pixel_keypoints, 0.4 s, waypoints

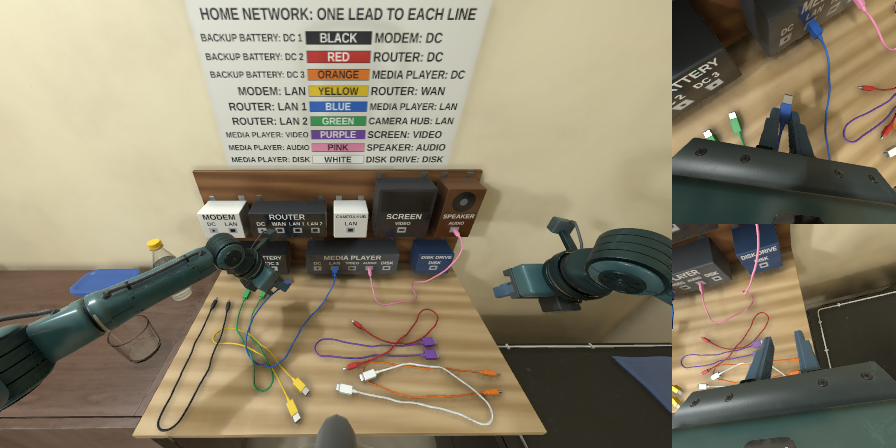R 343 134 462, 0 43 90, 100 0 0, 30. L -146 164 635, 37 53 77, 68 41 -61, 14. Base. Head 0 34. Camera 587, 0 -83 -56

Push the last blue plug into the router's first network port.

R725579500 L432534429456560472449558449 B500500500
